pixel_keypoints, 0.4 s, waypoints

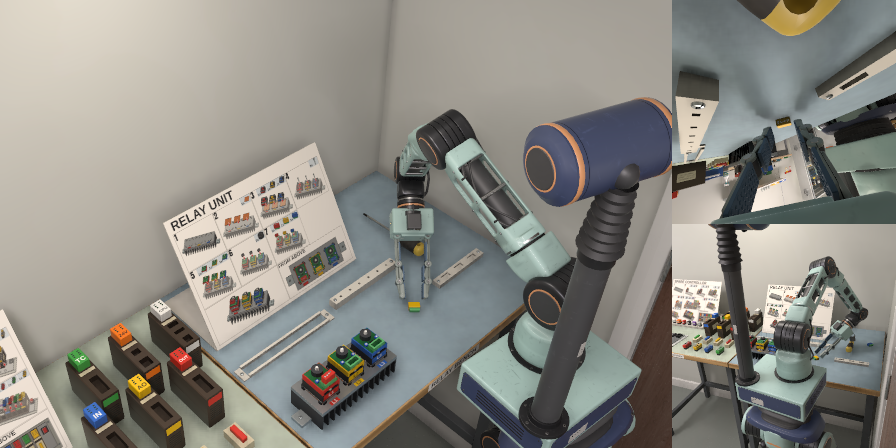R 175 147 1901, 1 97 -24, 100 1 5, 38. Base. Camera 1382, 4 -76 -65

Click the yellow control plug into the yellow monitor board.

R574530500563608501588609501
